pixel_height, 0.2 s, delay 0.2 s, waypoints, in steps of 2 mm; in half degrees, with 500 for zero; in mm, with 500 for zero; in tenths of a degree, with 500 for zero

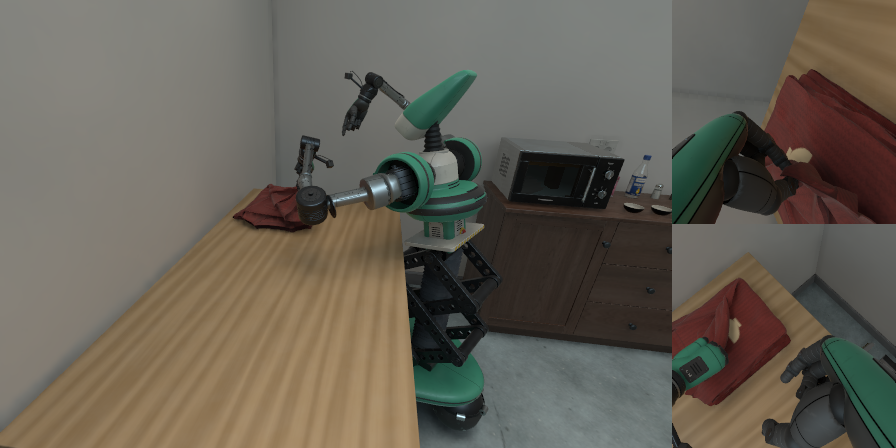R 57 268 1507, -26 73 -63, -33 54 77, 27, tips 15 18 124, 15 76 125, 6 43 74, -10 40 66, -21 39 59. L -133 484 1435, -47 88 3, -28 -12 -95, 0, tips 16 -39 123, 17 -55 124, 7 -45 63, -10 -43 56, -22 -42 51. Base. Camera 1434, 2 42 91, 100 -4 0

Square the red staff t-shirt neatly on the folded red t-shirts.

R346129583t500500500i500500500m500500500r500500500l500500500 L302188462492501505500t500489496i502510496m500501500r500500500l500500500 B500500500
